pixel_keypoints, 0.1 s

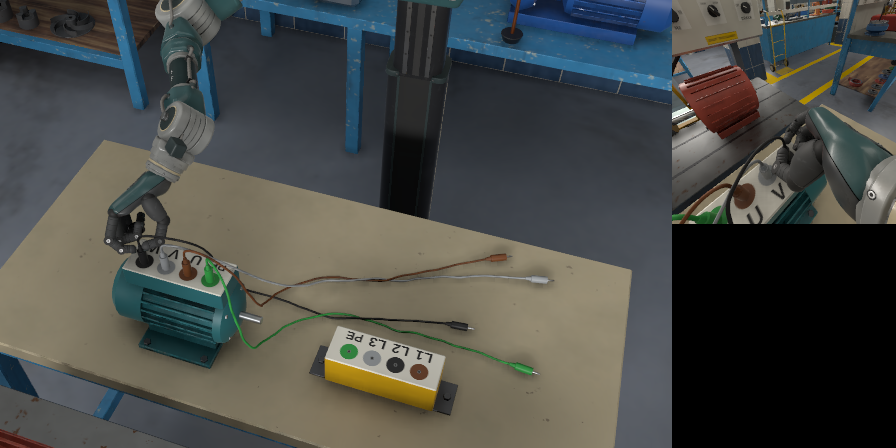R -320 52 1255, 13 98 15, -97 15 -17, 1, tips 20 35 104, 19 58 105, 7 43 70, -10 40 63, -21 40 57. Base. Camera 1163, 0 -67 -75

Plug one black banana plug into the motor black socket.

R293438501314544501297548500t499494501i499505501m500500501r500500500l500500500 B500500500
